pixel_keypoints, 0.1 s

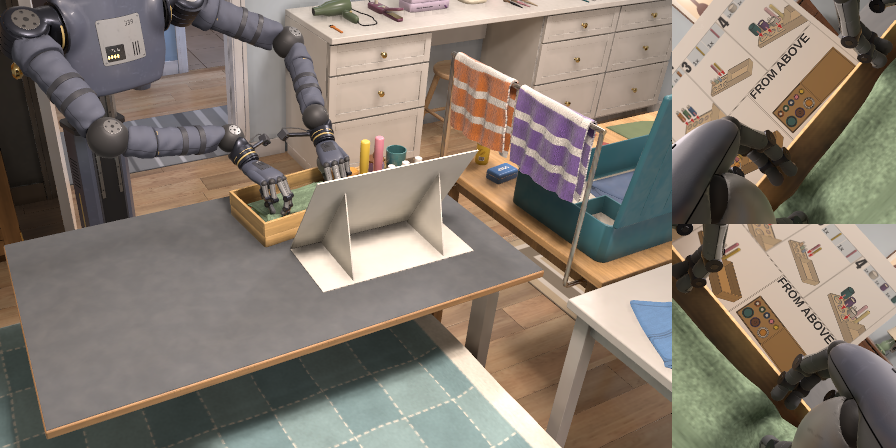R -146 -37 1809, 19 96 22, 76 0 -65, 31, tips 15 24 124, 23 69 125, 6 70 125, -10 40 66, -21 39 59. L -7 -85 1894, 19 96 22, -25 -17 96, 30, tips 15 -24 124, 24 -70 125, 6 -69 125, -10 -40 66, -21 -39 60. Base. Camera 1004, 3 -85 -53

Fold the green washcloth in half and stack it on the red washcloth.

R432405499436474497448474500t500500500i500500500m500500500r500499499l500500500 L488382498493446501499451497t500501500i500500500m500500500r500499500l500500500 B500500500
